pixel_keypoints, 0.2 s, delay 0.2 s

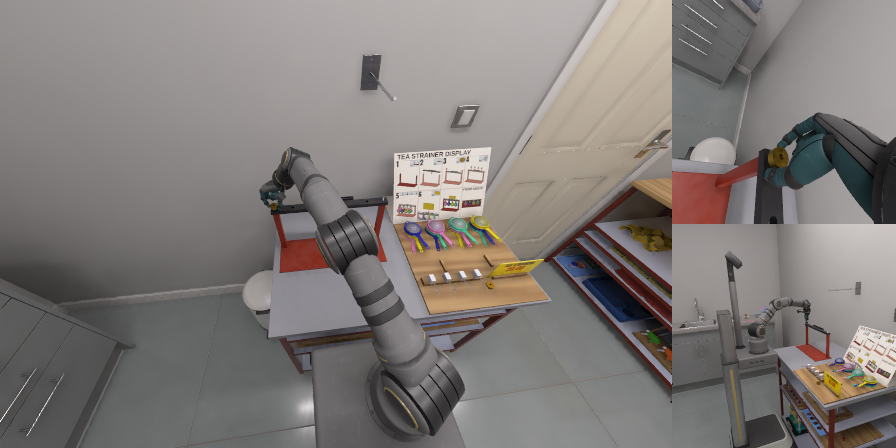R -208 -60 747, -1 68 74, -91 -32 28, 18, tips 11 18 105, 15 59 105, 5 38 59. Base. Head -8 47. Camera 1553, 0 -68 -73

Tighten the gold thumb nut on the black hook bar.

R429427500440473503435470497t490513501i510488499m500500499
